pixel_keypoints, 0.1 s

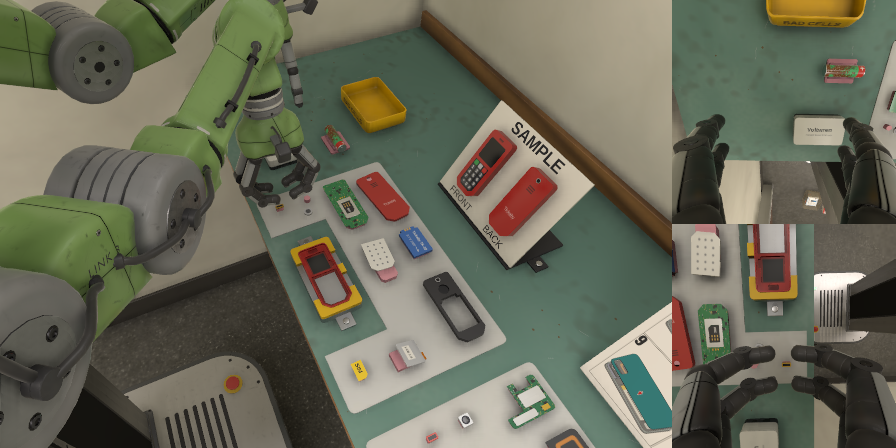R -86 -45 740, 10 76 64, -91 32 -25, 15, tips 18 -16 131, 18 15 130, -18 15 131, -18 -15 130. L -113 -265 850, 1 62 78, 41 71 -57, 126, tips 18 74 147, 18 -74 147, -18 -74 147, -18 74 147. Base. Camera 605, -1 -62 -79

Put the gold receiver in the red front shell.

R428360488455453491431465490t500500500i500500500m500500500r500500500 L427189487450318489424253489 B498498499
